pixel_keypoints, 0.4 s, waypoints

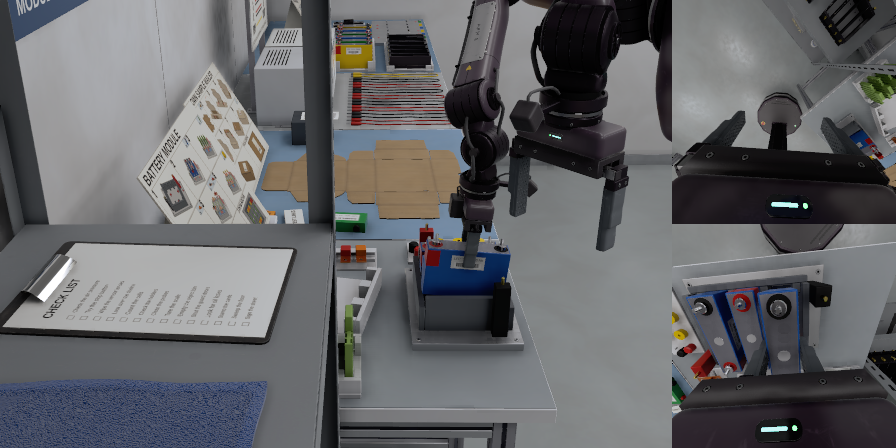R 240 56 1475, -7 90 42, -3 42 -91, 40. L 254 -3 920, 2 91 42, -62 -32 71, 110. Base. Camera 829, -2 -91 -42

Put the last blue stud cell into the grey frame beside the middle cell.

R641457500631537497635557504 L732343500 B500500500
